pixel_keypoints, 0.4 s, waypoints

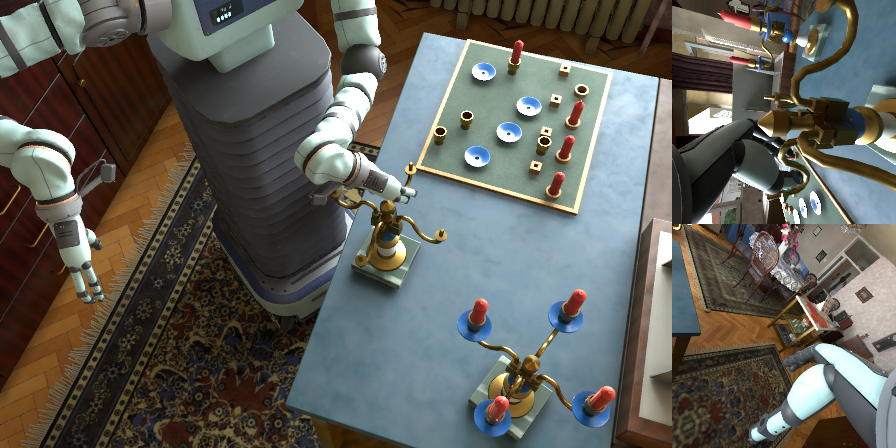R -386 75 1048, 6 50 86, 16 85 -50, 81, tips 12 -8 104, 17 86 105, 4 87 105. L 121 -64 1260, 41 1 91, -84 -39 38, 20, tips 12 -23 105, 18 -56 106, 3 -55 105. Base. Camera 1258, -6 -50 -87

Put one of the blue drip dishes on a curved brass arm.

Rt500500500i500501500m500500500 L532437464545437468566450466t500501500i500500500m500500500 B500500500
